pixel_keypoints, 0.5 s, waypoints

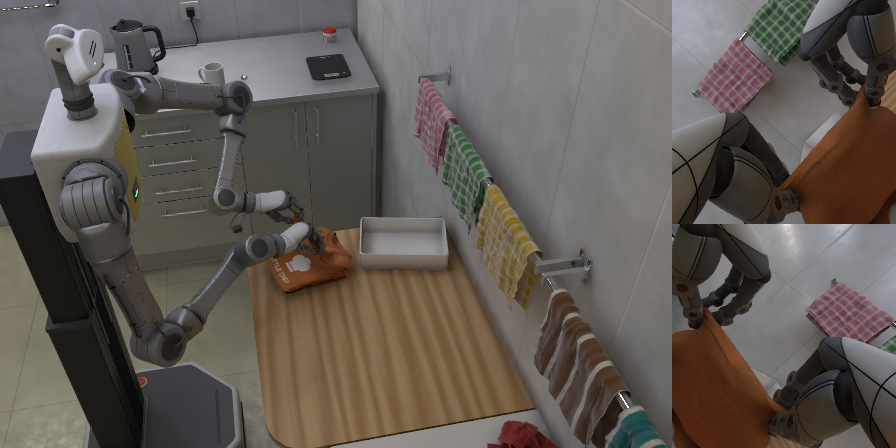R -58 68 1894, 55 46 70, 53 -84 13, 1, tips 17 40 135, 26 57 137, 10 57 138, -11 51 131. L -119 -13 1993, 55 45 70, -82 46 35, 4, tips 17 -40 134, 19 -61 136, 7 -60 137, -11 -51 131. Base. Camera 1400, -3 -77 -63

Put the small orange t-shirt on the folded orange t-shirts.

R439532508464561507466556507t505538482i494476489m495486491r500501501 L422490508445518507448514508t504466484i502521491m499514493r500500500 B500500500
